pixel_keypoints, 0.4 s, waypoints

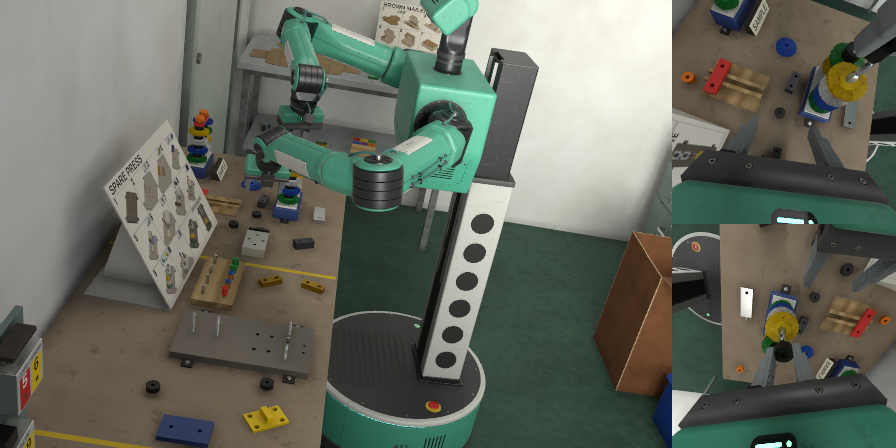R -113 -200 2057, -21 79 58, -92 5 -39, 25. L -187 -95 1999, -19 45 87, 98 8 17, 73. Base. Camera 1771, 15 -88 -46

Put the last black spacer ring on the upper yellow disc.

R465340500461399498453399502 L432408500 B500500500
